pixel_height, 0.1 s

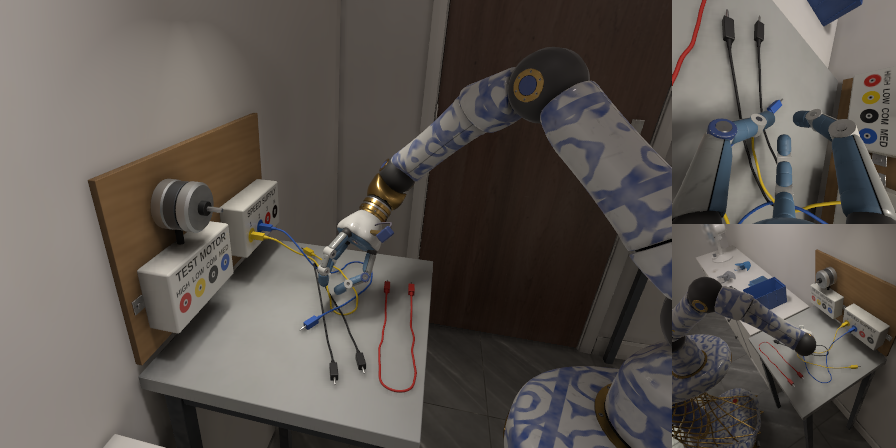R -4 427 639, -52 67 -53, -85 -38 36, 26, tips 0 -21 147, 18 10 147, -18 11 147. Camera 505, 1 43 90, 100 -2 0

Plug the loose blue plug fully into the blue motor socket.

R322291064500501500500i500500500m500500500
